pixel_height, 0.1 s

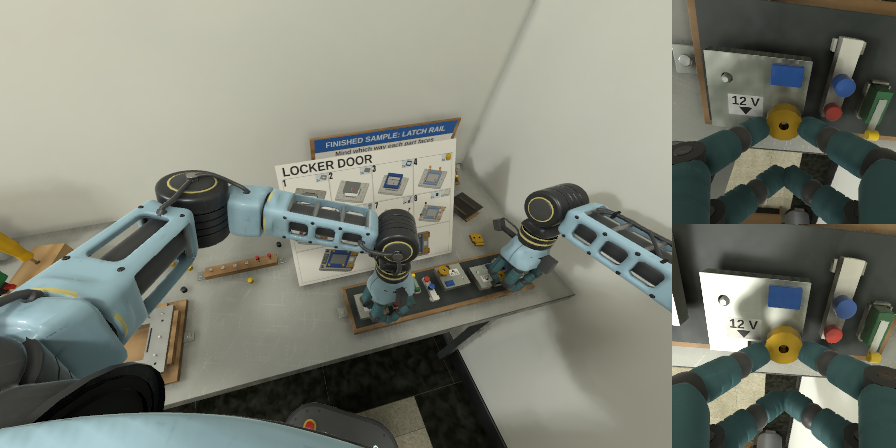R 396 555 281, 6 98 -17, 94 0 34, 16, tips 18 -16 130, 19 16 130, -19 5 126, -19 -5 126. L 107 553 212, 6 98 -17, 94 0 33, 17, tips 19 16 130, 19 -17 131, -19 -5 126, -19 6 126. Base. Camera 614, 0 77 63, 100 0 0

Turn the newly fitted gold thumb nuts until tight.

R506280061501532500484t501522490i500468482m500479488r500519488 L384311062500532500485t500486495i500521490m500508496r500492496 B500500500
